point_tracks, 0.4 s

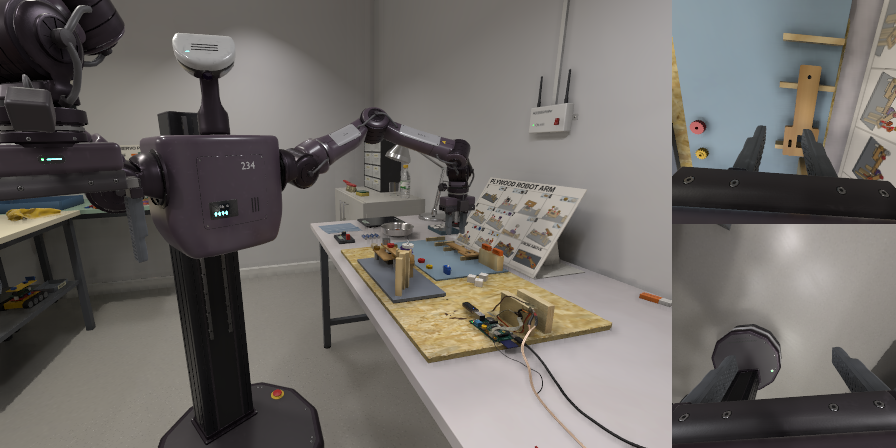R -271 41 340, 3 97 23, -73 18 -66, 110. L 419 23 1154, 2 97 23, 97 -7 21, 41. Base. Camera 410, -3 -97 -23
0: (46.3, 143.5, 0.312)
1: (143.3, 248.5, 0.382)
2: (-17.1, 281.2, 0.297)
10: (456.5, 195.8, 1.127)
11: (462.1, 229.0, 1.161)
12: (446.5, 230.3, 1.148)
base: (0.000, 0.000, 0.000)

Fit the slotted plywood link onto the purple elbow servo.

0: (46.2, 143.7, 0.312)
1: (143.3, 248.6, 0.382)
2: (-17.1, 281.5, 0.297)
10: (461.0, 198.6, 1.154)
11: (466.5, 230.9, 1.188)
12: (451.3, 232.3, 1.175)
